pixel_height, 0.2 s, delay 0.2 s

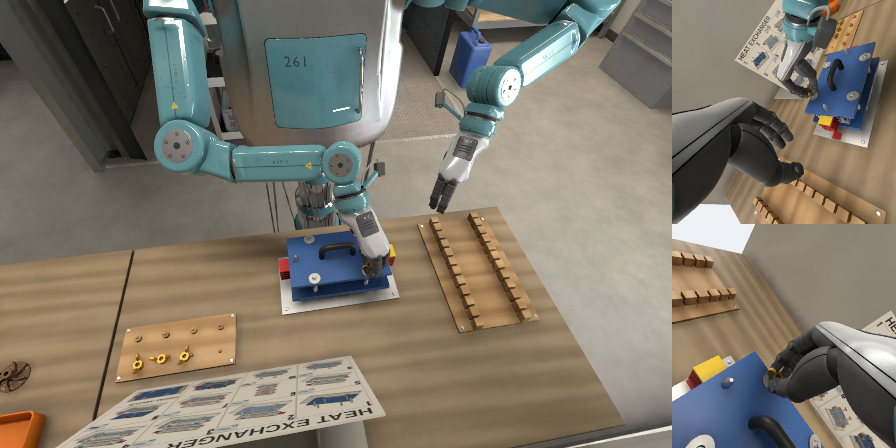R 78 602 368, 0 100 0, 45 0 -89, 8, tips 16 34 125, 24 57 125, 6 57 126. L 226 520 479, 0 100 -1, 43 1 90, 32, tips 15 -23 124, 24 -70 125, 7 -70 125. Base. Camera 733, 1 79 62, 100 -2 0

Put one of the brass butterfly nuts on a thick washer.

R368264128500500500492t501514496i499494498m499492496 L440196213500500500499t500500500i500501500m500500500 B500500500
